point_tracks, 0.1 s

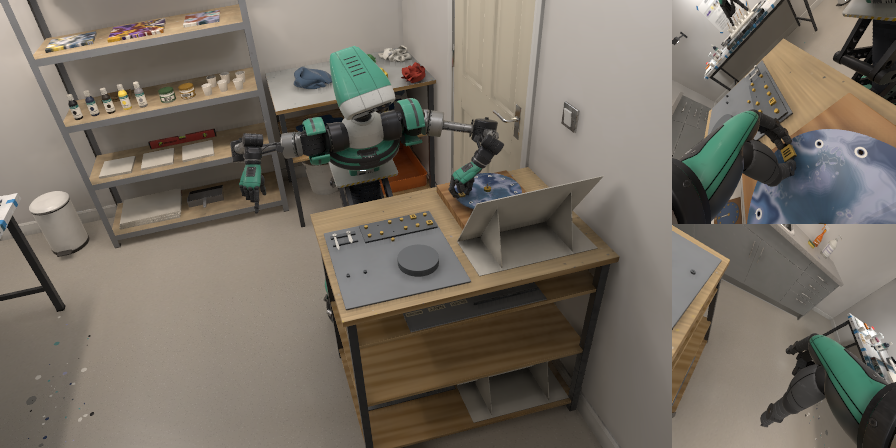R -278 -82 1985, 12 80 59, -14 60 -78, 70, tips 15 -12 123, 16 102 125, 6 44 74, -10 40 66, -22 39 60. L 475 -117 2048, 12 79 59, 98 -19 5, 24, tips 14 -27 124, 24 -65 125, 6 -65 125, -10 -43 56, -22 -41 51. Base. Camera 1246, -12 -80 -59
0: (252.4, 172.5, 1.914)
1: (262.2, 193.6, 2.021)
2: (256.0, 207.6, 1.950)
3: (0.015, -0.012, 0.123)
4: (0.016, 0.102, 0.125)
5: (0.006, 0.044, 0.074)
6: (-0.010, 0.040, 0.066)
7: (-0.022, 0.039, 0.060)
10: (461.2, 164.8, 1.977)
11: (466.4, 191.0, 2.049)
12: (455.2, 193.1, 2.047)
13: (0.014, -0.027, 0.124)
14: (0.024, -0.065, 0.125)
15: (0.006, -0.065, 0.125)
16: (-0.010, -0.043, 0.056)
17: (-0.022, -0.041, 0.051)
base: (0.000, 0.000, 0.000)

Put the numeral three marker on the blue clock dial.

0: (252.4, 172.5, 1.914)
1: (262.2, 193.6, 2.020)
2: (256.0, 207.6, 1.950)
3: (0.016, -0.012, 0.123)
4: (0.015, 0.105, 0.124)
7: (-0.021, 0.039, 0.060)
10: (461.1, 161.9, 1.969)
11: (466.4, 188.3, 2.041)
12: (454.8, 190.5, 2.039)
13: (0.015, -0.026, 0.124)
15: (0.006, -0.066, 0.125)
16: (-0.010, -0.042, 0.056)
17: (-0.021, -0.041, 0.052)
